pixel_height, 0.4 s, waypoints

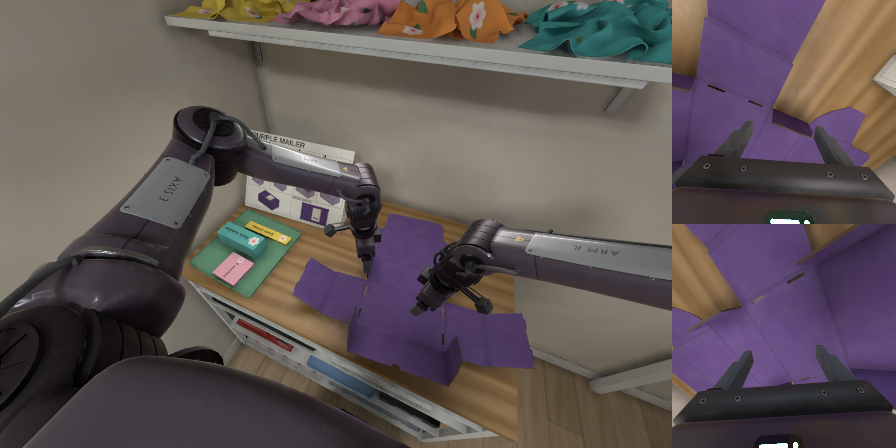R 232 615 300, -5 99 16, -64 9 -76, 90. L 85 612 432, 12 99 4, -5 -4 100, 88. Base. Camera 725, 0 74 67, 100 0 0

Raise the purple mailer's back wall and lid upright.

R416303076487469494500 L362245119493531512522 B500500500
